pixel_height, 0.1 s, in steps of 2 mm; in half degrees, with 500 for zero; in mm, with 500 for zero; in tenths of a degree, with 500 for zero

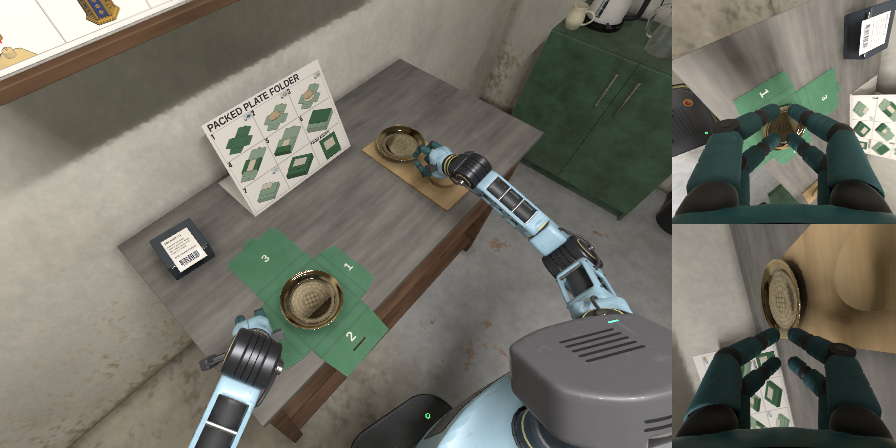R 253 811 789, -36 55 75, 23 83 -50, 7, tips 18 -12 131, 19 11 131, -19 12 131, -19 -12 131. L -159 732 234, -18 88 43, -33 -47 82, 7, tips 19 11 131, 19 -11 131, -19 -12 131, -19 11 131. Base. Camera 1745, 0 83 56, 100 0 0

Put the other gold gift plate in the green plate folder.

R423152469501507500501t500500500m500500500r500500500 L256333507500500500499t500500500i500500500m500500501r500500500 B500500500
